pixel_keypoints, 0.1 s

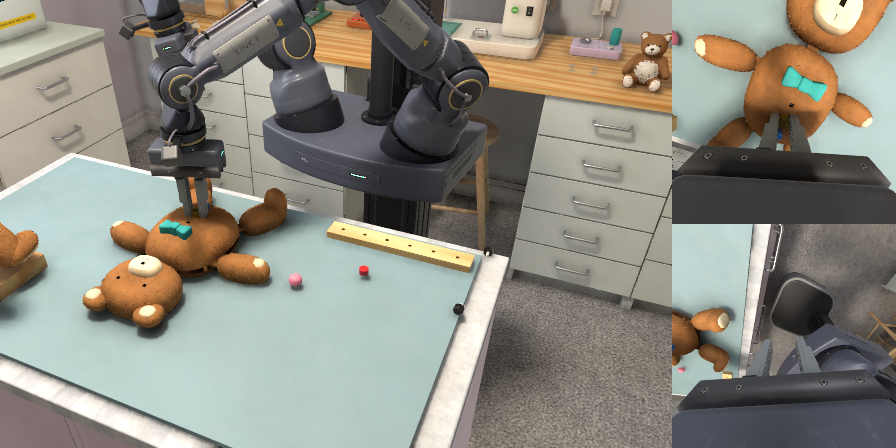R -285 -273 1192, 26 80 54, 3 -56 83, 33. L -237 -26 989, 0 83 56, -100 -4 6, 14. Base. Camera 625, 0 -83 -56

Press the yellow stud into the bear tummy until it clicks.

R336213500357306500363292500 L350380500345475500375476499 B500500500
